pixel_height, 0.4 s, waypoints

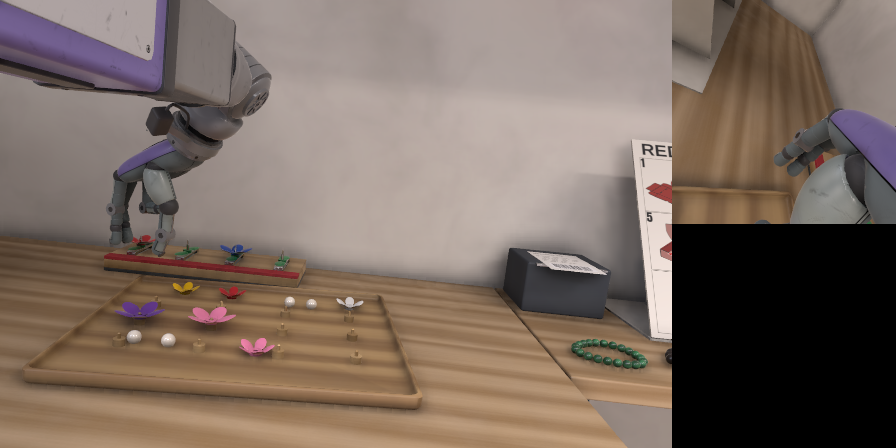R -230 144 640, -3 100 1, -87 -4 48, 50, tips 15 15 122, 24 80 123, 6 80 123, -8 31 78, -19 33 71. Base. Camera 225, 1 16 99, 100 -9 0

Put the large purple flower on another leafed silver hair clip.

R139261071501509502501t500500500i500499500m500500500r500499499l500500501 B500500500
